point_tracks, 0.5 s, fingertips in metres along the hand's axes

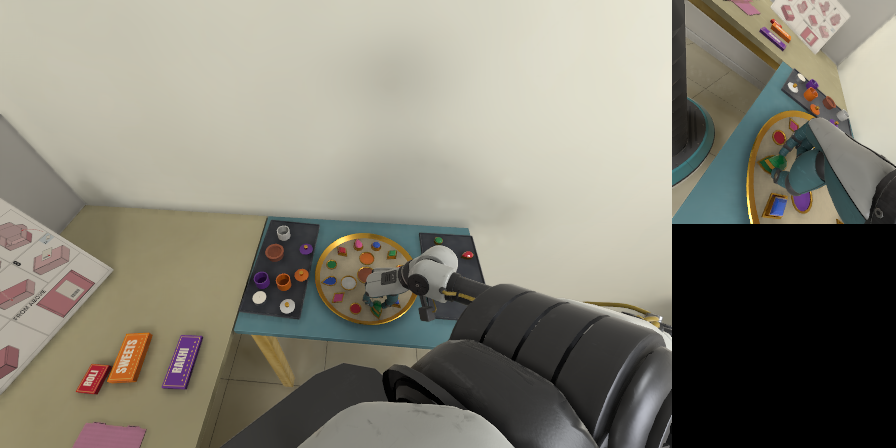R 110 211 775, 0 64 77, -99 -12 10, 9, tips 15 30 124, 16 64 125, 7 45 62, -10 42 56, -22 42 51. Base. Head -36 50. Camera 1547, 0 -64 -77
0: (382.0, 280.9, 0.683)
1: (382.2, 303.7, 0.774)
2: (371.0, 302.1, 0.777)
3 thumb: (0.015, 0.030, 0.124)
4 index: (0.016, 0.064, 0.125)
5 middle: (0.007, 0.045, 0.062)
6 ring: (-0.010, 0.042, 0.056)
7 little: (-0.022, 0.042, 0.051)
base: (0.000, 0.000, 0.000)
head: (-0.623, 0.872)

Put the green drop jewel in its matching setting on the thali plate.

0: (381.1, 282.3, 0.686)
1: (379.5, 304.4, 0.778)
2: (372.0, 303.6, 0.779)
3 thumb: (0.016, 0.042, 0.121)
4 index: (0.018, 0.051, 0.121)
5 middle: (0.007, 0.045, 0.063)
7 little: (-0.021, 0.042, 0.051)
